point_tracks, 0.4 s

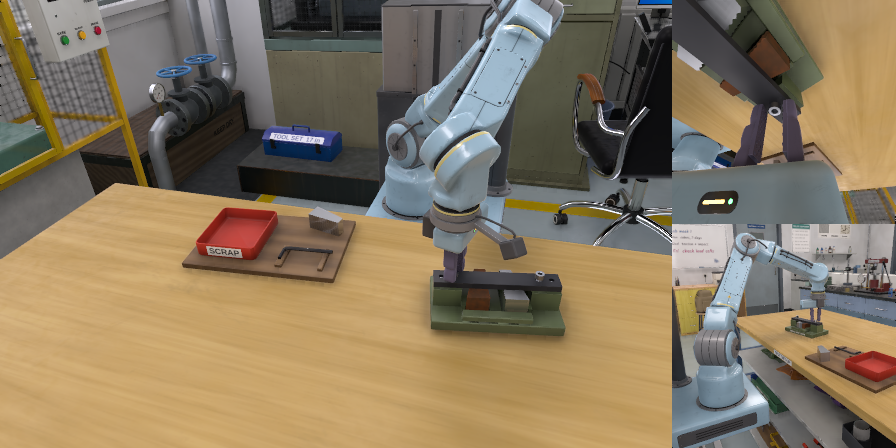R 173 71 744, 7 85 53, -57 47 -67, 20. Camera 549, -7 -84 -53
0: (455.3, 200.8, 0.680)
1: (456.2, 263.6, 0.757)
2: (445.1, 277.9, 0.731)

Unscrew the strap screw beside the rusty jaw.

0: (452.5, 198.8, 0.685)
1: (461.0, 266.4, 0.751)
2: (435.9, 270.5, 0.747)
